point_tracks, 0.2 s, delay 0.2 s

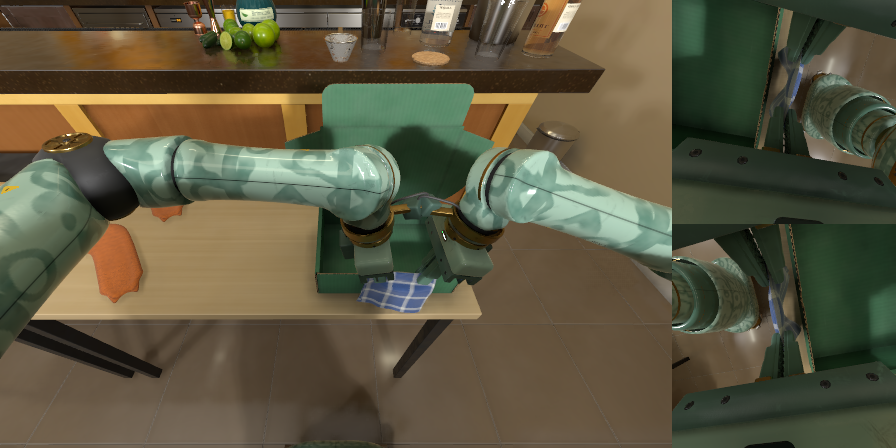R 153 89 445, -22 65 73, -1 -75 66, 3. L 75 85 443, 23 64 73, -1 75 -66, 4. Base. Head 0 49. Camera 530, 0 -66 -75
0: (464.1, 231.1, 0.357)
1: (424.9, 280.3, 0.437)
2: (421.6, 268.5, 0.452)
10: (368.7, 229.0, 0.355)
11: (378.9, 278.5, 0.435)
12: (377.5, 266.2, 0.451)
base: (0.000, 0.000, 0.000)
head: (-0.002, 0.849)

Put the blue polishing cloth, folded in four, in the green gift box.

0: (463.5, 231.1, 0.357)
1: (424.6, 280.8, 0.436)
2: (421.2, 268.2, 0.453)
10: (367.8, 228.9, 0.355)
11: (378.4, 278.8, 0.434)
12: (376.9, 265.8, 0.451)
base: (0.000, -0.042, -0.001)
